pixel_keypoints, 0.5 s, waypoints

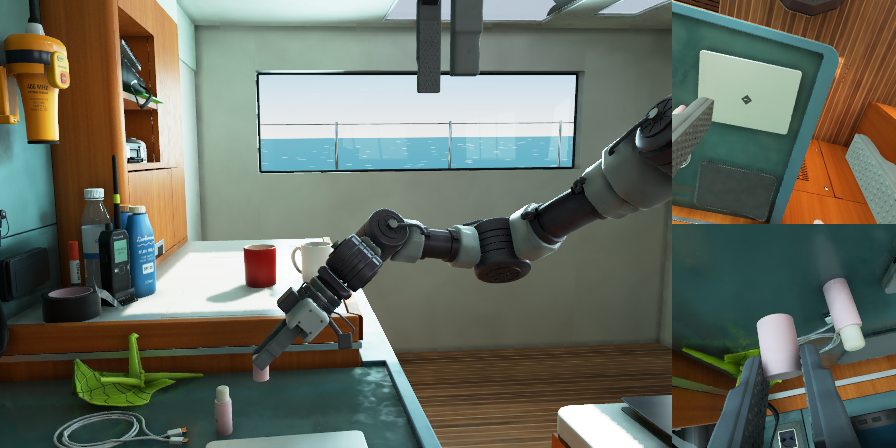R -130 225 852, -70 71 -3, 16 12 -98, 24. L 99 -139 478, 1 99 13, 8 12 -99, 104. Camera 1248, -1 -99 -13

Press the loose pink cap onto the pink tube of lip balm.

R438615415381698402381705427 L608103498628254498589286499
